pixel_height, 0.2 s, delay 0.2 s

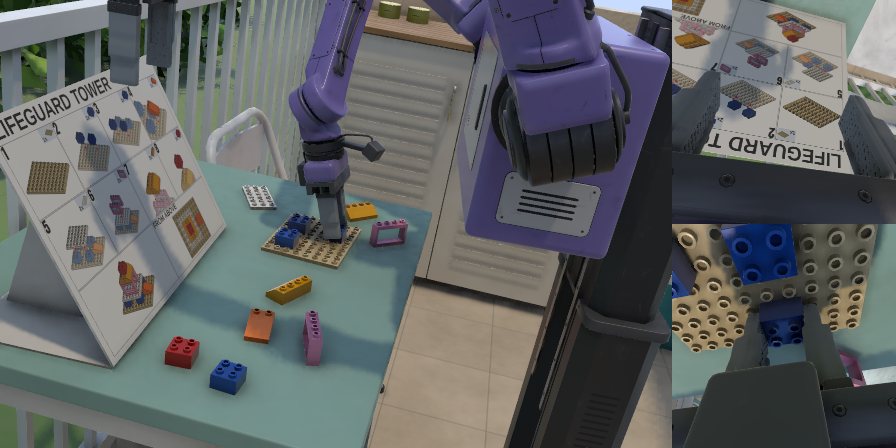R 69 488 1095, 27 96 -7, 27 0 96, 30. L -190 191 803, 0 100 0, -12 0 -99, 94. Base. Camera 515, 6 40 91, 99 -14 0

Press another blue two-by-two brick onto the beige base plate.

R334226027500500500564 L141063324 B500500500
